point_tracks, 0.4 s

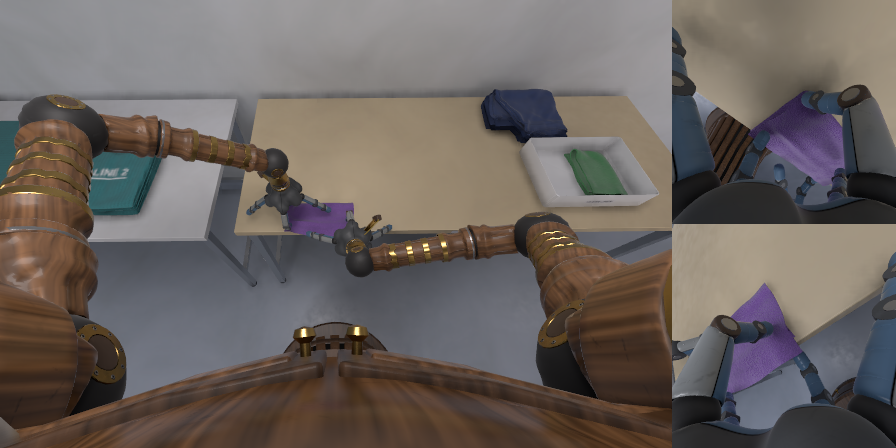R 48 19 995, -6 -29 95, 7 95 29, 49, tips 0 -35 179, 146 0 157, 0 34 179, -146 0 158. L -174 -40 1013, 0 47 88, -4 -88 47, 74, tips 0 47 179, 145 0 158, 0 -46 178, -146 0 158. Base. Camera 1701, 0 -47 -89
0: (351.9, 239.6, 0.881)
1: (347.5, 219.2, 0.985)
2: (348.5, 237.1, 1.005)
3: (0.000, -0.035, 0.179)
4: (0.146, 0.000, 0.157)
5: (0.000, 0.034, 0.179)
6: (-0.146, 0.000, 0.158)
10: (283.0, 194.3, 0.907)
11: (289.1, 201.7, 1.035)
12: (287.9, 223.3, 0.992)
13: (0.000, 0.047, 0.179)
14: (0.145, 0.000, 0.158)
15: (0.000, -0.046, 0.178)
16: (-0.146, 0.000, 0.158)
base: (0.000, 0.000, 0.000)

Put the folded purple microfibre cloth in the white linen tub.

0: (352.0, 239.6, 0.881)
1: (347.6, 219.1, 0.985)
2: (348.5, 237.1, 1.005)
4: (0.147, 0.000, 0.157)
5: (0.000, 0.035, 0.179)
6: (-0.146, 0.000, 0.157)
10: (282.3, 192.0, 0.895)
11: (288.6, 199.5, 1.024)
12: (287.4, 221.8, 0.979)
13: (0.000, 0.048, 0.179)
14: (0.146, 0.000, 0.158)
15: (0.000, -0.047, 0.178)
